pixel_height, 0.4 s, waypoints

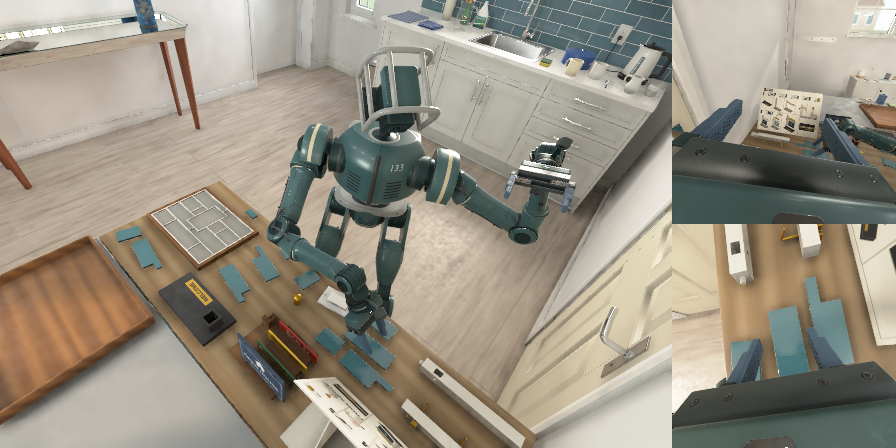R 194 884 451, 42 83 -36, -65 0 -76, 62. L 514 481 614, -52 7 -85, -83 18 52, 110. Base. Camera 936, 7 70 71, 100 -9 0

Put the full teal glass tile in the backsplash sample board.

R371340039 B500500500
